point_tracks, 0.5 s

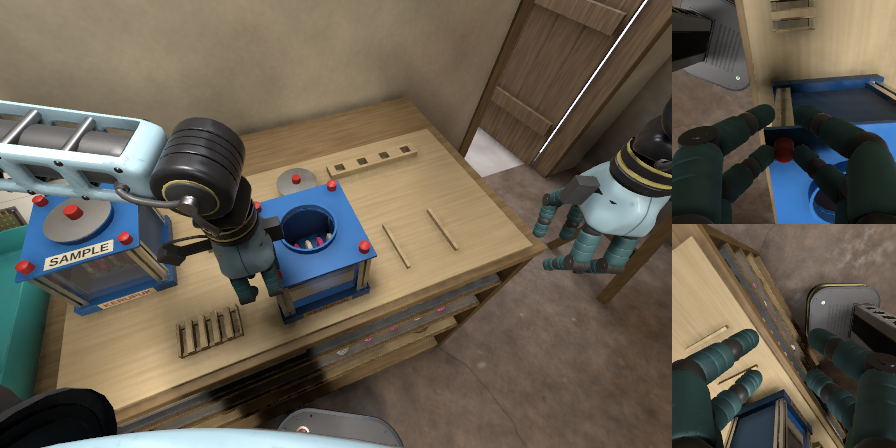R 304 31 412, 0 59 81, -13 80 -58, 36, tips 18 -26 131, 19 26 131, -19 26 131, -19 -26 131. L -107 78 450, 5 57 82, -29 -78 56, 13, tips 19 15 131, 19 -14 131, -19 -15 131, -19 15 131. Base. Head 7 54. Camera 1456, 0 -59 -81
0: (629.0, 184.9, 0.315)
1: (553.9, 229.3, 0.428)
2: (566.4, 264.2, 0.396)
3: (0.018, -0.026, 0.131)
4: (0.019, 0.026, 0.131)
5: (-0.019, 0.026, 0.131)
6: (-0.019, -0.026, 0.131)
10: (236.7, 231.2, 0.351)
11: (260.5, 266.5, 0.459)
12: (263.9, 286.0, 0.440)
13: (0.019, 0.015, 0.131)
14: (0.019, -0.014, 0.131)
15: (-0.019, -0.015, 0.131)
16: (-0.019, 0.015, 0.131)
base: (0.000, 0.000, 0.000)
head: (0.126, 0.942)

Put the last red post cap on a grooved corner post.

0: (628.6, 184.7, 0.315)
1: (553.7, 229.2, 0.429)
2: (566.2, 264.2, 0.396)
5: (-0.019, 0.026, 0.130)
10: (236.8, 231.3, 0.352)
11: (259.5, 261.6, 0.464)
12: (264.7, 291.6, 0.436)
13: (0.019, 0.023, 0.131)
14: (0.019, -0.023, 0.132)
15: (-0.019, -0.022, 0.130)
16: (-0.019, 0.022, 0.130)
